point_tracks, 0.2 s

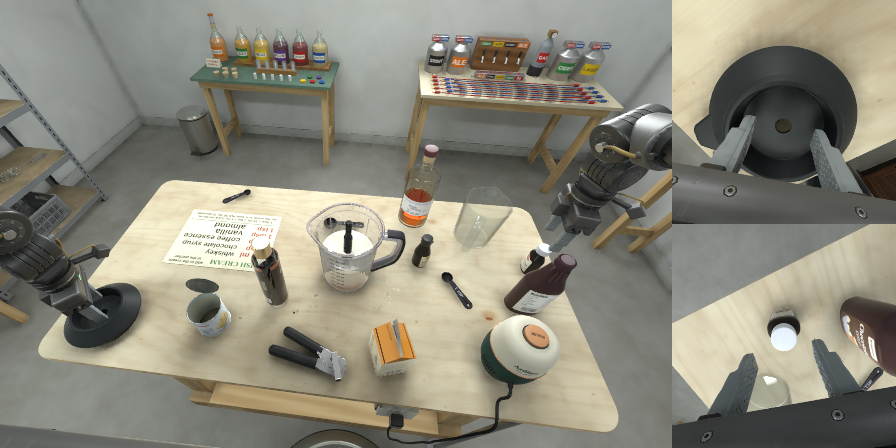R 529 31 708, 1 67 74, -31 71 -63, 58. L -560 195 684, 0 67 75, 61 59 -53, 59. Base. Head 5 49. Camera 692, 0 -66 -75
0: (583.4, 199.6, 0.619)
1: (549.9, 224.1, 0.733)
2: (555.1, 247.8, 0.683)
10: (60.7, 279.2, 0.595)
11: (99.9, 318.5, 0.663)
12: (93.7, 293.8, 0.705)
base: (0.000, 0.000, 0.000)
head: (0.086, 0.849)

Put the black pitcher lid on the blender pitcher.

0: (583.8, 199.8, 0.618)
1: (550.2, 224.2, 0.732)
2: (555.4, 247.9, 0.683)
10: (63.8, 282.2, 0.602)
11: (102.3, 320.7, 0.671)
12: (96.0, 296.1, 0.712)
